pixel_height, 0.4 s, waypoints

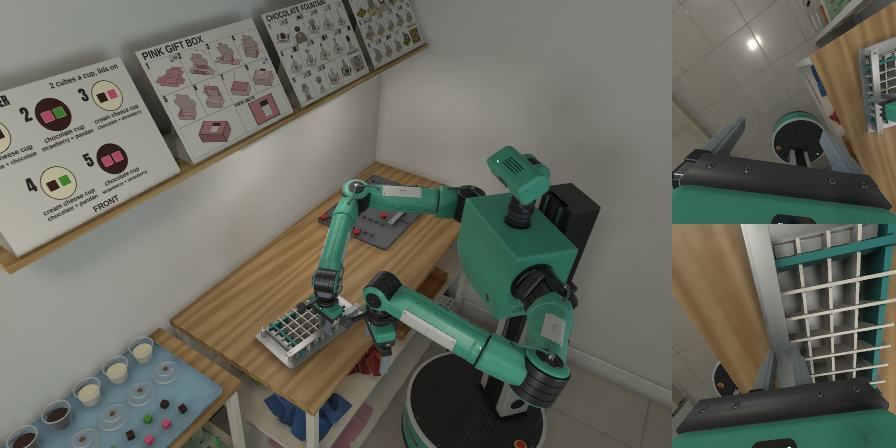R -8 1271 1156, 0 100 0, -70 0 71, 22. L 124 1010 843, 0 100 0, -25 0 97, 110. Base. Camera 1329, 1 59 81, 100 -2 0

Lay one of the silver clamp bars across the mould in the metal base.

R324326057500499500515 L375349319500500500500 B500500500
